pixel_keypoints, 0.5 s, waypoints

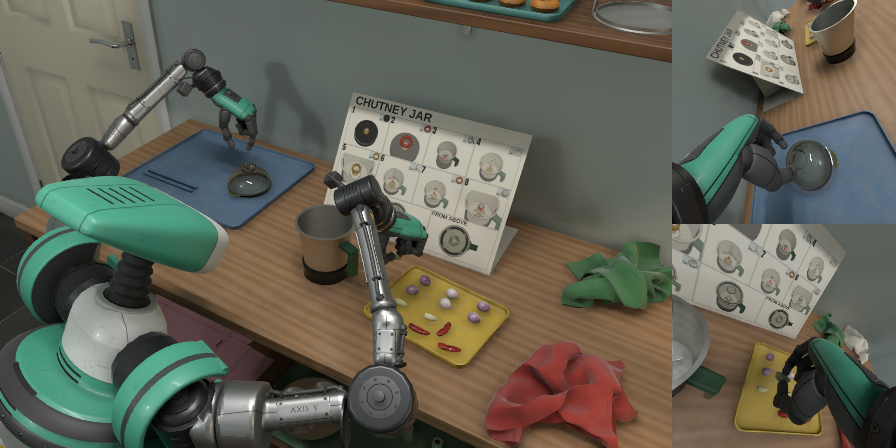R 116 69 1217, 2 81 59, 82 -35 46, 2, tips 18 34 106, 19 57 108, 7 44 65, -10 42 58, -21 41 53. L -232 -194 1555, -1 82 58, -98 -14 17, 16, tips 15 -25 124, 15 -68 125, 6 -44 74, -10 -40 66, -21 -39 60. Base. Camera 878, 0 -81 -58

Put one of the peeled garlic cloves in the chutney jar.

R501412542499492540505487539t500503499i500497498m500500501r500500501l500500501 L400311500398378499410381500t500500500i500500500m500500500r500500500l500500500 B500500500
